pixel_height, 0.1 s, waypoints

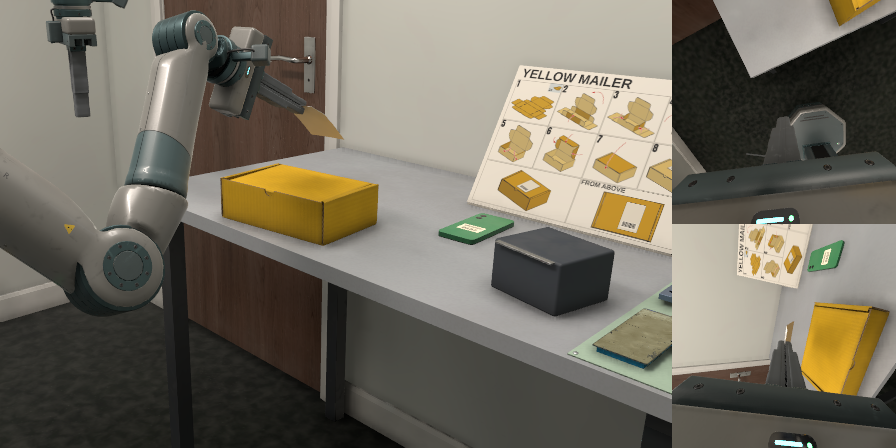R -63 184 1195, 55 44 71, -26 90 -35, 0. L -463 220 1313, 1 100 0, 50 0 -86, 0. Base. Camera 403, 1 31 95, 100 -2 0

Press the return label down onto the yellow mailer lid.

R298106215500502500505 L083110182500499501501 B499501499
